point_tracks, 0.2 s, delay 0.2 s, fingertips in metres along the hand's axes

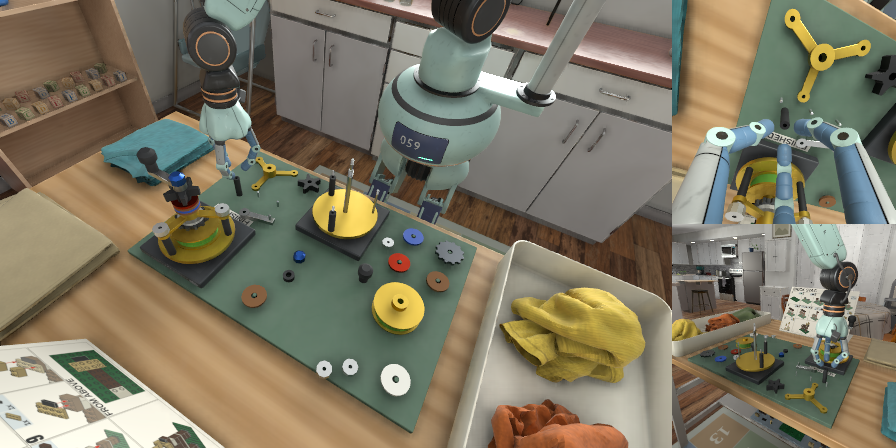R -220 -124 701, -8 66 75, 79 50 -35, 27, tips 0 -22 147, 19 11 147, -19 11 147. Base. Camera 553, 8 -66 -75
0: (223.2, 114.6, 0.612)
1: (225.4, 160.7, 0.710)
2: (240.5, 170.2, 0.693)
3 thumb: (0.000, -0.022, 0.147)
4 index: (0.019, 0.011, 0.147)
5 middle: (-0.019, 0.011, 0.147)
base: (0.000, 0.000, 0.000)

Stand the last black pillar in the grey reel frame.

0: (224.0, 117.0, 0.614)
1: (226.1, 162.5, 0.712)
2: (241.2, 172.1, 0.695)
3 thumb: (0.000, -0.021, 0.147)
